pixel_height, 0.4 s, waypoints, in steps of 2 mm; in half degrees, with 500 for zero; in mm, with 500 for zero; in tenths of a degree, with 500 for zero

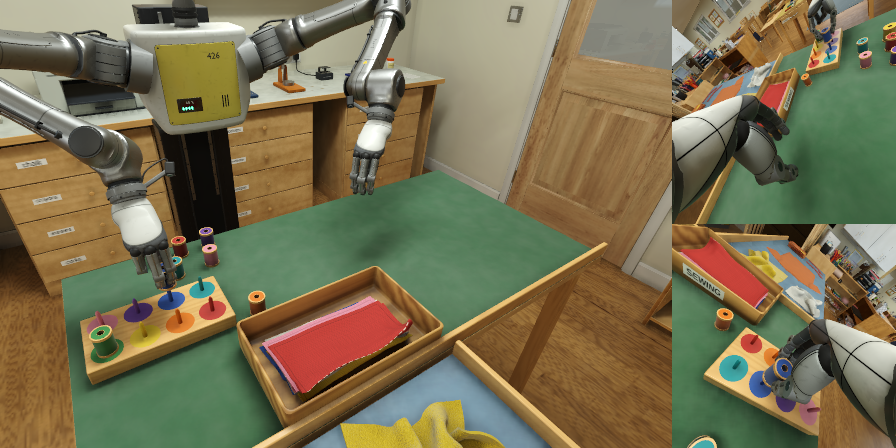R -315 492 562, 0 100 0, 54 0 -84, 24, tips 15 29 134, 27 71 136, 6 68 135, -12 47 60. L 80 424 837, 0 100 0, 30 0 95, 50, tips 13 -18 134, 25 -84 135, 7 -83 135, -11 -84 131. Base. Camera 1360, 2 55 84, 100 -4 0

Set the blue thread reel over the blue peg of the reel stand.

R161275432500500500485t500518495i498486496m500496499r500499500 L362182468500500500499t500500500i500500500m500499500r500499500 B500500500
